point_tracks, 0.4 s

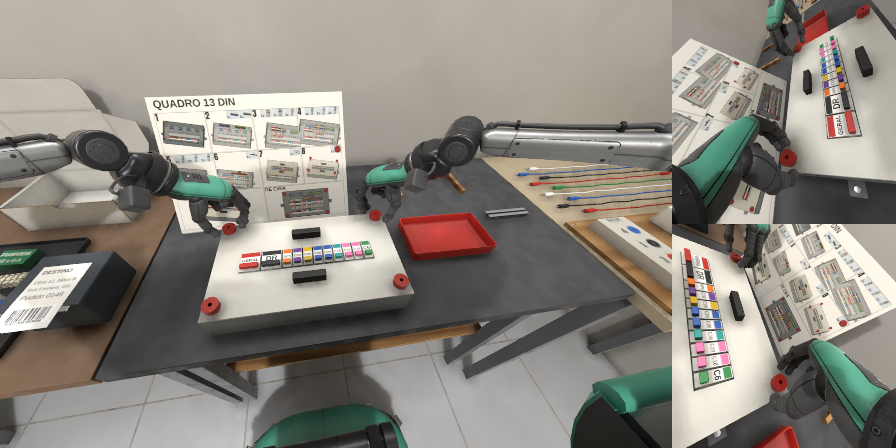R 90 -27 507, -2 70 72, -79 -45 42, 38, tips 15 21 125, 24 73 126, 6 73 125, -10 40 66, -22 39 60. L -227 5 471, -3 70 71, -80 41 -44, 37, tips 15 -21 125, 24 -73 125, 6 -73 125, -10 -40 66, -21 -39 60. Base. Head -9 38. Camera 426, 2 -70 -72
0: (384.3, 164.3, 0.421)
1: (385.9, 216.8, 0.495)
2: (364.1, 205.8, 0.519)
3: (0.015, 0.021, 0.125)
4: (0.024, 0.073, 0.126)
5: (0.006, 0.073, 0.125)
6: (-0.010, 0.040, 0.066)
7: (-0.022, 0.039, 0.060)
10: (204.7, 176.7, 0.385)
11: (212.9, 231.0, 0.458)
12: (240.1, 219.7, 0.483)
13: (0.015, -0.021, 0.125)
14: (0.024, -0.073, 0.125)
15: (0.006, -0.073, 0.125)
16: (-0.010, -0.040, 0.066)
17: (-0.021, -0.039, 0.060)
base: (0.000, 0.000, 0.000)
head: (-0.155, 0.665)

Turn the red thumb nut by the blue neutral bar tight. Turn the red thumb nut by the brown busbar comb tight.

0: (384.4, 164.5, 0.422)
1: (387.6, 211.7, 0.508)
2: (362.3, 210.8, 0.509)
3: (0.015, 0.021, 0.124)
5: (0.006, 0.073, 0.126)
7: (-0.021, 0.039, 0.060)
10: (204.8, 177.1, 0.385)
11: (218.3, 235.3, 0.451)
12: (235.5, 216.7, 0.489)
13: (0.015, -0.022, 0.125)
17: (-0.021, -0.039, 0.059)
head: (-0.154, 0.664)
